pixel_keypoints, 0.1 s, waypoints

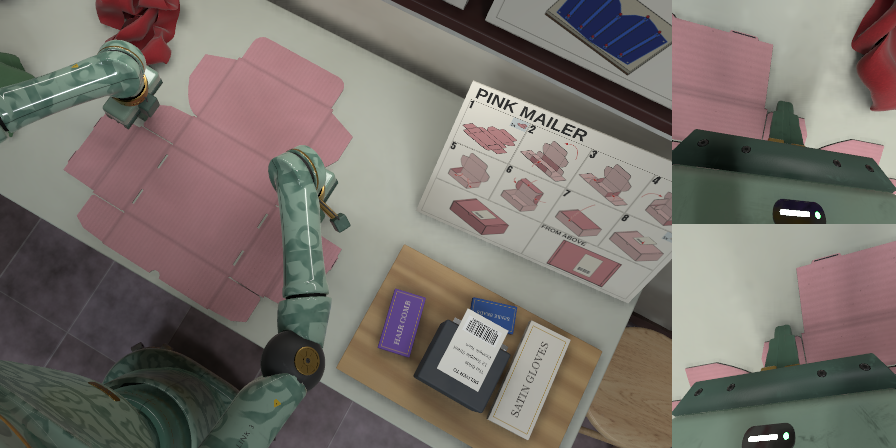R -34 -16 1162, 13 30 94, -52 83 -19, 0. L -382 -219 1216, -12 17 98, 51 -83 21, 0. Base. Camera 1135, -1 -24 -97

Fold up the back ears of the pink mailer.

R467450500482478500476491499 L298301497313329498307341498 B500500500
